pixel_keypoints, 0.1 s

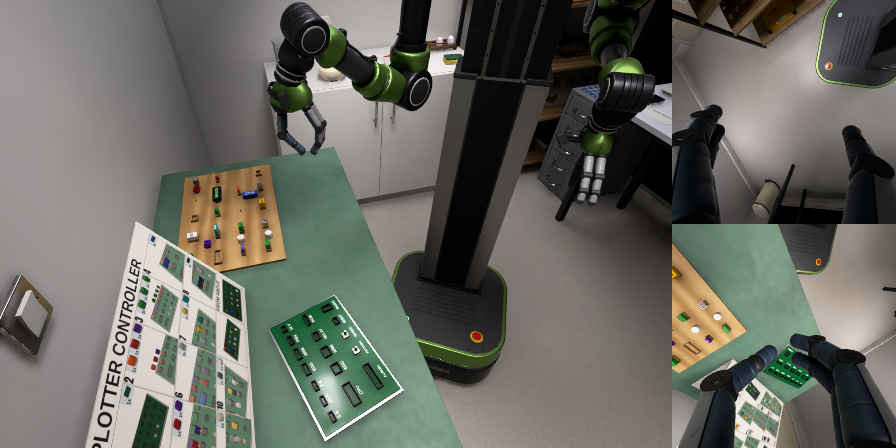R -63 -171 846, 27 80 53, 94 -11 -32, 15, tips 0 -16 145, 12 15 147, -12 15 147. L 581 -82 909, -8 92 39, 33 -35 88, 126, tips 0 75 145, 12 -74 147, -12 -74 147. Base. Camera 1594, -4 -72 -69

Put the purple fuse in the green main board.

R453305500463386501480381499t500500500i500500500m500500500 L758372500 B508497552
